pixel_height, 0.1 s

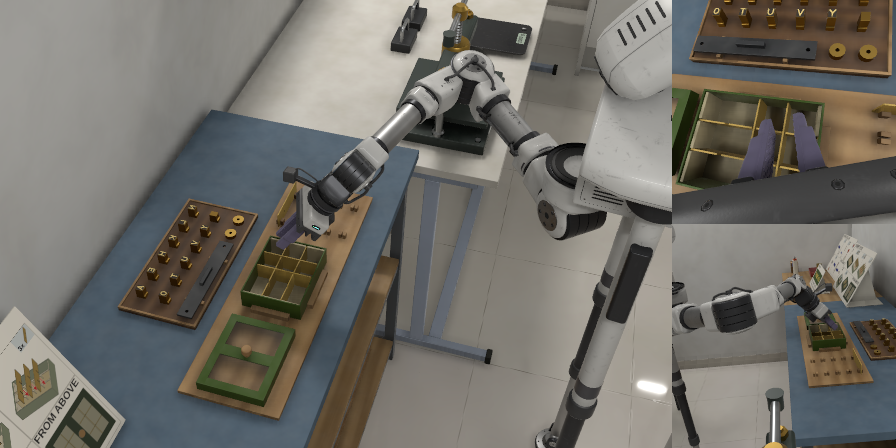R -106 1221 1220, -63 78 -2, -4 -1 100, 20. Camera 1314, 0 70 72, 100 0 0

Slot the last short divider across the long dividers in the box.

R283224093499467501500
